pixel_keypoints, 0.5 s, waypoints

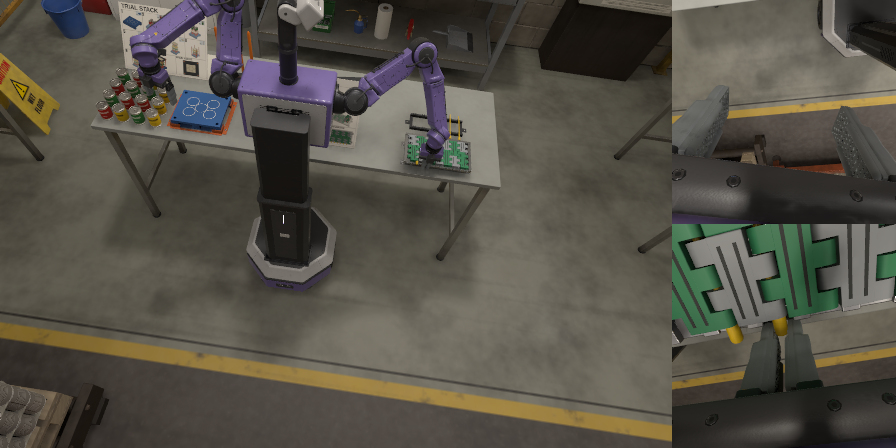R 400 -257 1894, -7 50 86, 99 16 -1, 10. L -651 -477 1582, -7 50 86, 91 39 -15, 94. Base. Camera 1525, 7 -50 -86

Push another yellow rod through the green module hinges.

R595387500583412500593414500 L316269500339316500313301500 B500500500
